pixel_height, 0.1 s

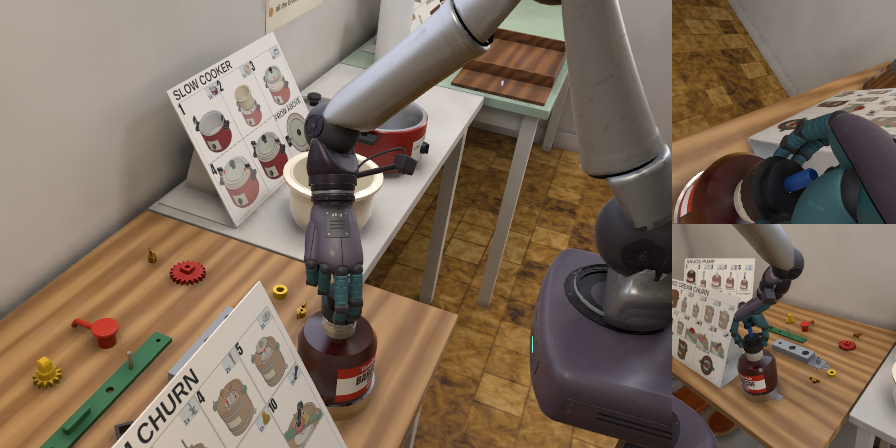R 53 615 717, 1 100 0, 11 0 -99, 50, tips 15 13 124, 24 79 125, 6 79 125, -10 43 56, -22 42 51. Base. Camera 795, 4 56 83, 100 -7 0

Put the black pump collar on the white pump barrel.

R340308164500500500485t502526495i499488498m500487497r500500500l501500500 B500500500
